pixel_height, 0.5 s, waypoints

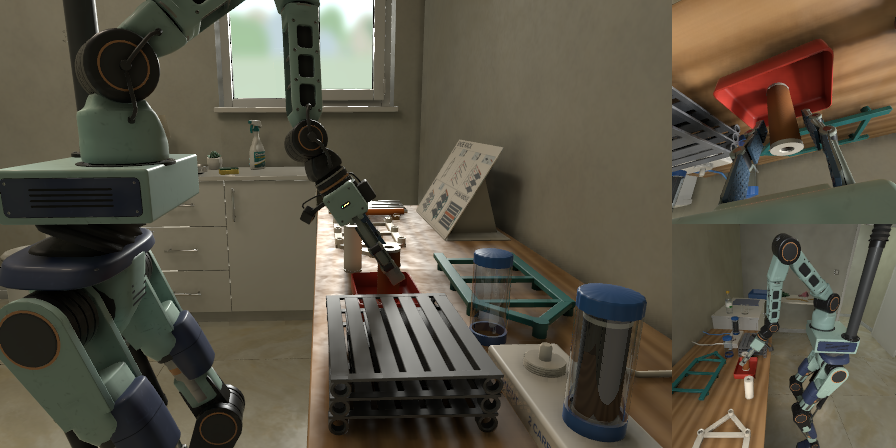R 103 278 829, 56 83 -3, 4 1 100, 63. Base. Camera 354, 0 23 97, 100 1 0

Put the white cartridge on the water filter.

R386253101500500500507 B500500500
